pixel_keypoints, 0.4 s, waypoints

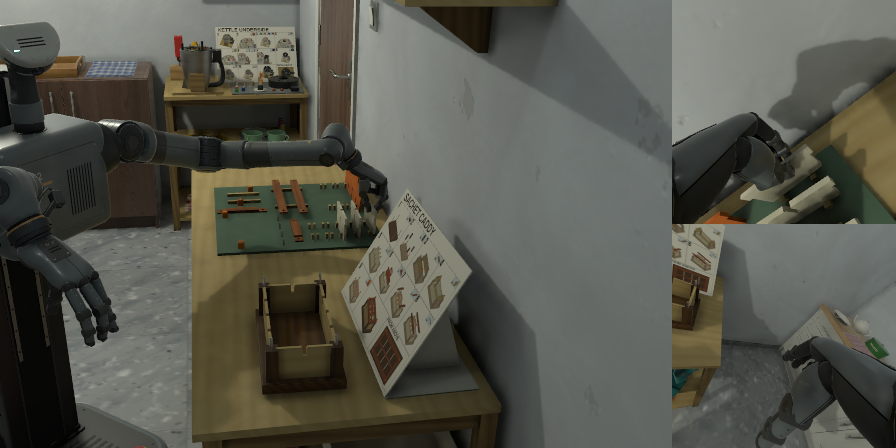R -399 145 1153, -2 91 40, 87 22 -44, 96, tips 17 -13 122, 29 106 123, 6 107 125, -18 107 121. L 101 -47 2070, -1 92 40, -99 5 -15, 1, tips 17 -38 124, 24 -56 125, 6 -56 125, -13 -40 61. Base. Camera 879, 2 -91 -40

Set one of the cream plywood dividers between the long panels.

R234534499 L534374475530437476535437475t502486495i499507497m500507497r500500497 B500500500
